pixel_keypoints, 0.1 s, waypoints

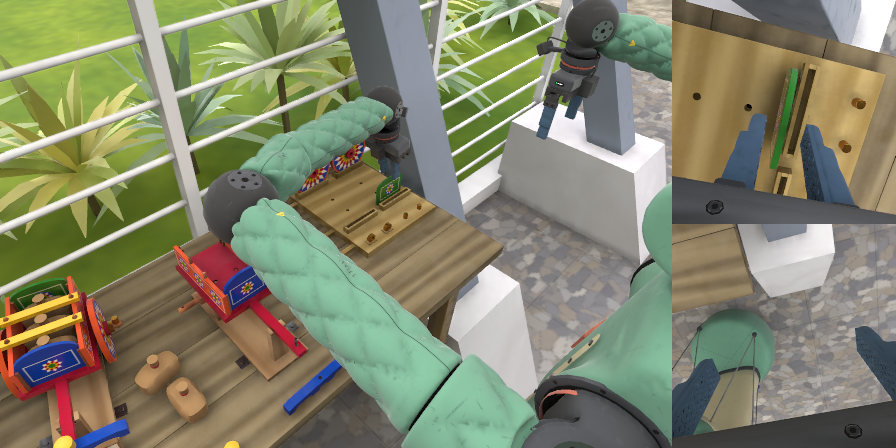R 474 -217 1031, 0 74 67, 73 -46 50, 110. L 140 -138 1256, 15 63 76, 69 49 -54, 29. Base. Camera 833, 0 -74 -67

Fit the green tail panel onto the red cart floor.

R737267500703364500733332500 L549378513558436512544424512 B501500500
